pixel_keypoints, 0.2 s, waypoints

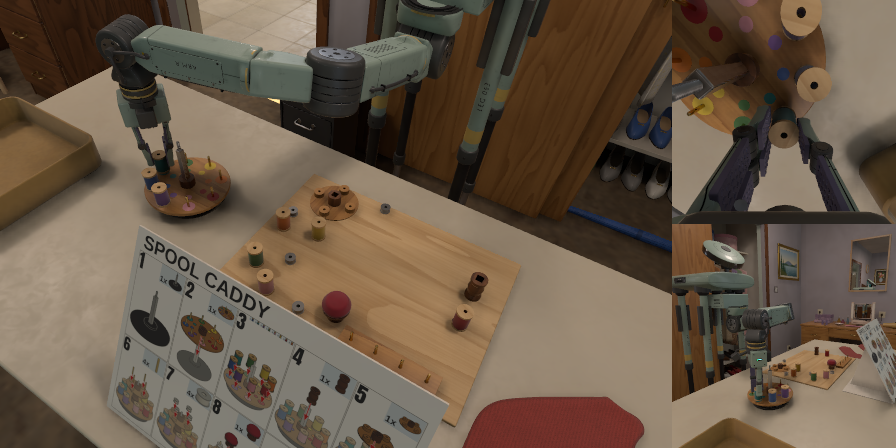R -369 -144 968, -5 67 74, -93 23 -27, 26. Base. Camera 709, 5 -68 -73

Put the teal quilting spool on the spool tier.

R310325504334396503314401505
